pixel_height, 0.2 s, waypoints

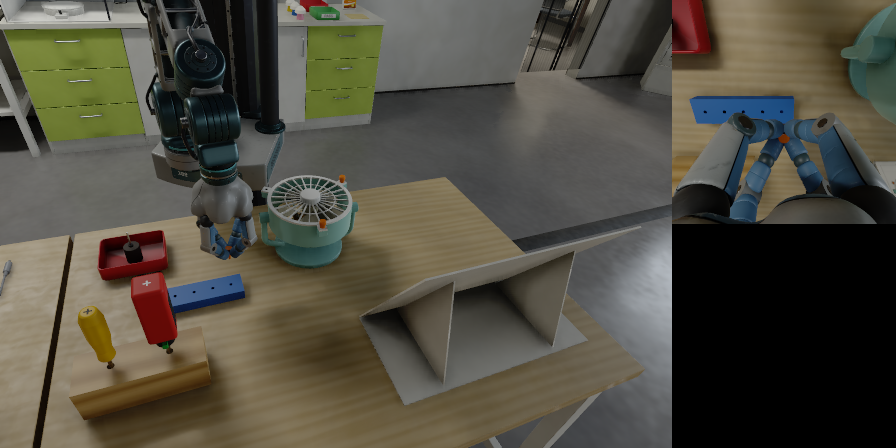R -166 536 578, 0 100 0, 91 -1 -41, 8, tips 0 -13 157, 13 0 157, 0 14 157, -14 0 157. Base. Camera 654, 5 62 78, 100 -8 0

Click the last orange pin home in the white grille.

R233220160501500500492t500509496i486500492m500486493r514500492 B500500500
